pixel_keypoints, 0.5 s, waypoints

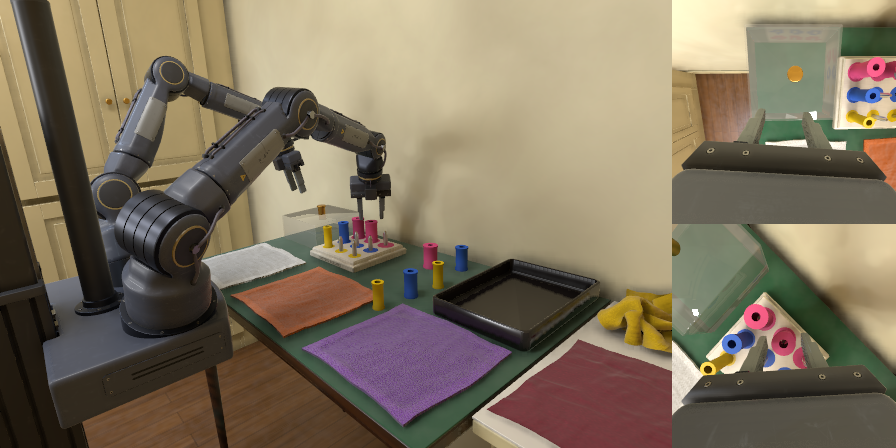R 103 -28 1206, 8 81 58, 100 -5 -7, 48. L -123 -116 1329, 28 88 39, 53 19 -82, 53. Base. Camera 412, -7 -96 -27

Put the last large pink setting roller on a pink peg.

R552426449538483452567482451 L449392500 B500500500
